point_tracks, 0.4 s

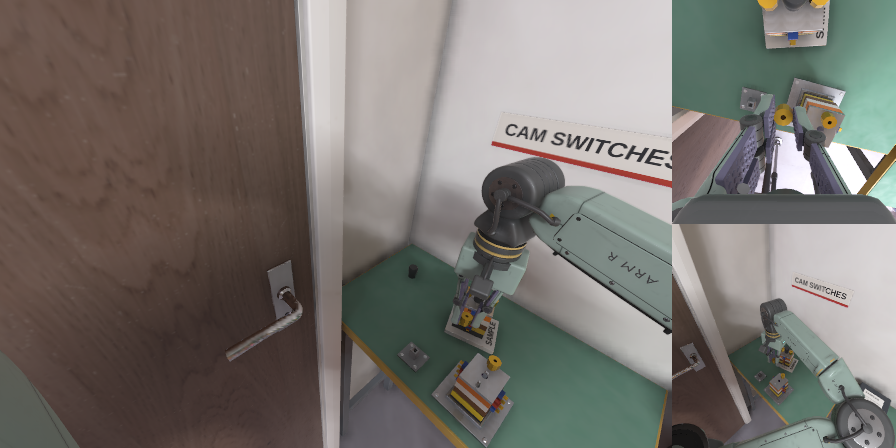R 235 158 484, 0 83 55, 81 33 -49, 18. Base. Camera 547, 0 -84 -55
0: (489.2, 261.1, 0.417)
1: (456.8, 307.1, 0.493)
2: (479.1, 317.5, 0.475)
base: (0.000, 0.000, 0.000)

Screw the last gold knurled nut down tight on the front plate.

0: (504.2, 287.6, 0.379)
1: (468.5, 339.4, 0.445)
2: (488.8, 340.0, 0.444)
